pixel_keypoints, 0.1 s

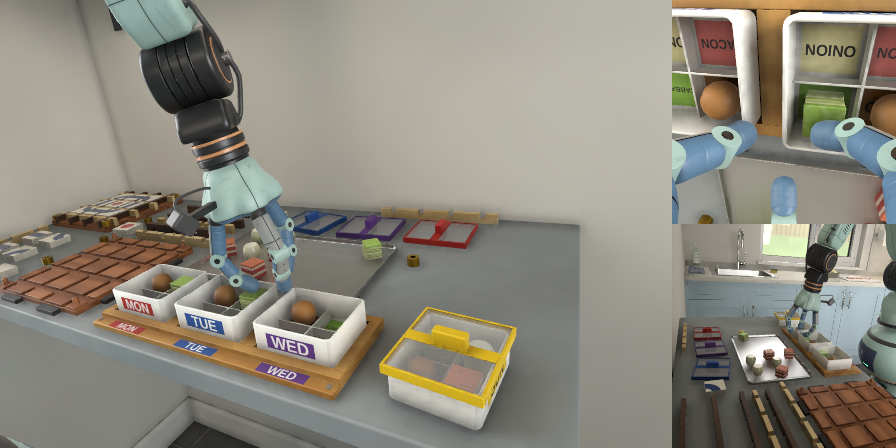R -79 63 528, 31 90 32, -52 -13 85, 41, tips 0 -29 147, 25 14 147, -24 14 147. Base. Camera 1146, -11 -93 -34

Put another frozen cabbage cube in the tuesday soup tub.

R399444496446585493426568500t500500500i500500500m500500500 B500500500
